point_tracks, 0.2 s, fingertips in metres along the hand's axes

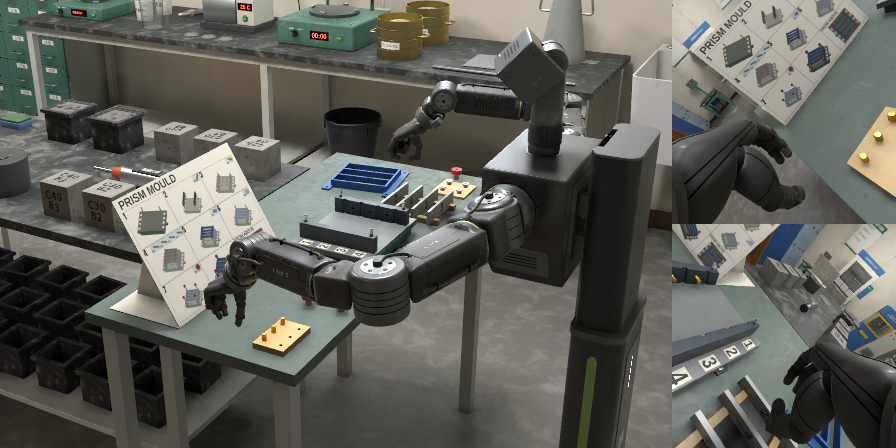R 181 -166 2461, 1 91 41, -97 -9 22, 11, tips 14 23 91, 14 56 91, 6 37 63, -8 34 56, -18 32 50. L -208 182 1839, 1 91 41, 72 28 -63, 34, tips 13 -16 104, 20 -62 105, 6 -63 106, -9 -34 55, -18 -33 50. Base. Camera 1815, -1 -91 -41
0: (404.7, 116.1, 2.412)
1: (409.6, 160.3, 2.458)
2: (398.1, 159.4, 2.465)
3 thumb: (0.014, 0.023, 0.091)
4 index: (0.014, 0.056, 0.091)
5 middle: (0.006, 0.037, 0.063)
6 ring: (-0.008, 0.034, 0.056)
7 little: (-0.018, 0.032, 0.050)
10: (225.6, 261.1, 1.789)
11: (238.1, 320.5, 1.822)
12: (220.1, 311.1, 1.856)
13 thumb: (0.013, -0.016, 0.104)
14 index: (0.020, -0.062, 0.105)
15 middle: (0.006, -0.063, 0.106)
16 ring: (-0.009, -0.034, 0.055)
17 little: (-0.018, -0.033, 0.050)
base: (0.000, 0.000, 0.000)

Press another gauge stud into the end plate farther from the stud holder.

0: (404.6, 116.2, 2.413)
1: (409.6, 160.4, 2.459)
2: (397.8, 159.6, 2.466)
3 thumb: (0.015, 0.023, 0.091)
4 index: (0.014, 0.055, 0.092)
5 middle: (0.006, 0.037, 0.062)
6 ring: (-0.008, 0.034, 0.055)
10: (225.5, 260.9, 1.790)
11: (238.1, 320.3, 1.823)
12: (220.1, 310.9, 1.857)
base: (0.000, -0.058, 0.000)
